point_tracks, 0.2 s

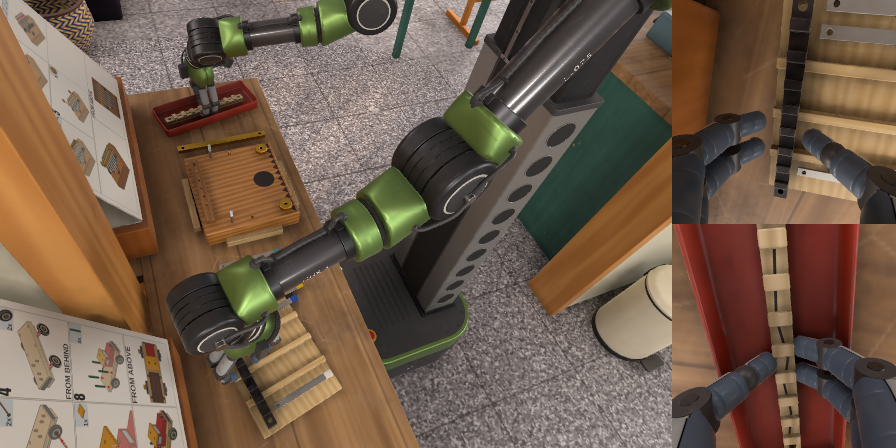R -335 -300 1142, -12 58 81, 58 70 -42, 11, tips 0 -14 144, 12 14 146, -12 14 146. L -152 227 733, -24 63 73, 80 -30 52, 28, tips 0 23 146, 12 -22 147, -12 -22 146. Base. Camera 808, 12 -58 -81
0: (197.4, 64.6, 1.045)
1: (200.8, 101.7, 1.149)
2: (206.3, 108.9, 1.136)
3: (0.000, -0.014, 0.144)
4: (0.012, 0.014, 0.146)
5: (-0.012, 0.014, 0.146)
10: (249.4, 327.6, 0.645)
11: (255.2, 355.0, 0.745)
12: (228.6, 368.5, 0.720)
13: (0.000, 0.023, 0.146)
14: (0.012, -0.022, 0.147)
15: (-0.012, -0.022, 0.146)
base: (0.000, 0.000, 0.000)

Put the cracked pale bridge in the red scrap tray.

0: (197.4, 64.6, 1.045)
1: (201.8, 103.0, 1.147)
2: (205.3, 107.6, 1.138)
3: (0.000, -0.013, 0.144)
4: (0.012, 0.014, 0.147)
5: (-0.012, 0.014, 0.147)
10: (250.9, 330.4, 0.654)
11: (255.6, 356.9, 0.754)
12: (229.4, 370.0, 0.729)
13: (0.000, 0.022, 0.146)
14: (0.012, -0.021, 0.147)
15: (-0.012, -0.021, 0.147)
